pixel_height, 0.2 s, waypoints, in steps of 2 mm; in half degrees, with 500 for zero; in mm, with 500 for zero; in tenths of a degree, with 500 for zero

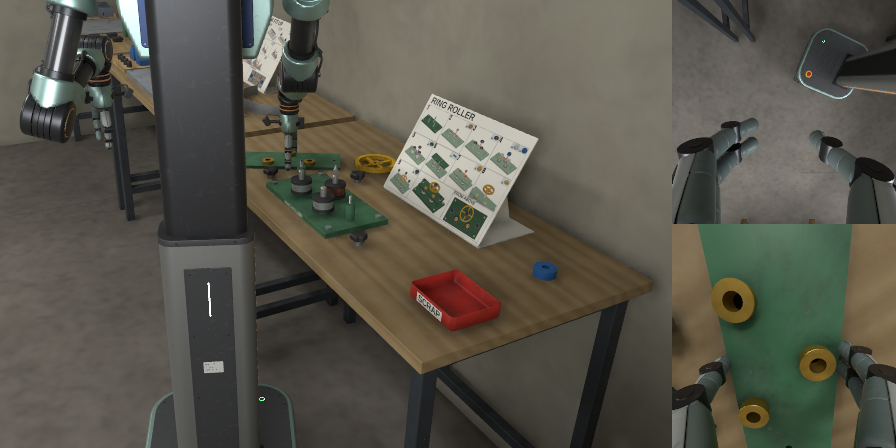R -123 810 2077, 0 100 -1, 1 1 100, 114, tips 0 -66 146, 12 64 147, -12 65 147. L -587 646 1758, 0 100 0, 44 0 -90, 55, tips 0 37 145, 12 -35 147, -12 -36 147. Base. Camera 1687, 1 45 89, 100 -3 0

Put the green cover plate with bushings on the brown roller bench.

R288157439500500500485t500528503i500477503m500477503 L105138520500500500501t500501500i500499500m500500500 B500500500
